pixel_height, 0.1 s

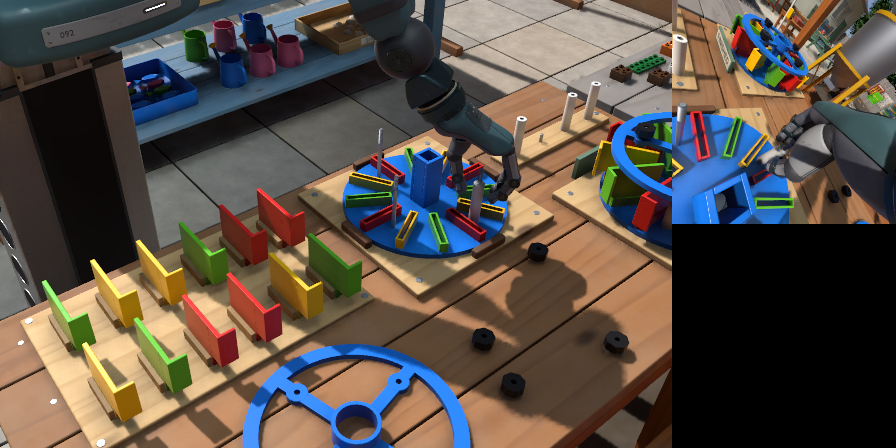R 205 606 815, 2 100 1, 96 -2 -29, 31, tips 15 23 124, 21 70 126, 4 69 125. Base. Camera 680, 0 64 77, 100 0 0

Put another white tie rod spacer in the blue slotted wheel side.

R478185077500500500499t500501500i500500500m500501500
